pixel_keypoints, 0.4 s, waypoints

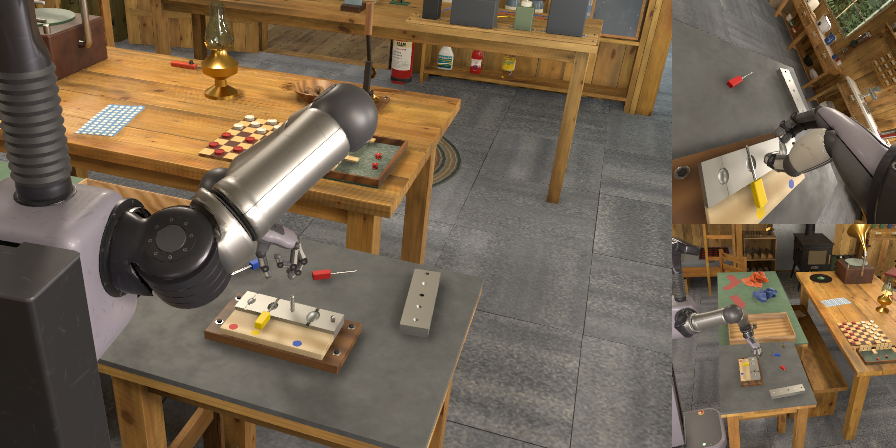R -100 84 1290, -4 87 49, 97 -8 21, 26, tips 12 20 104, 20 59 105, 5 58 105, -8 33 55. Base. Camera 816, 3 -87 -49

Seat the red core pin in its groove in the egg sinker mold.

R462461543452556532471540551t500500500i500500500m500500500r500500500 B500500500
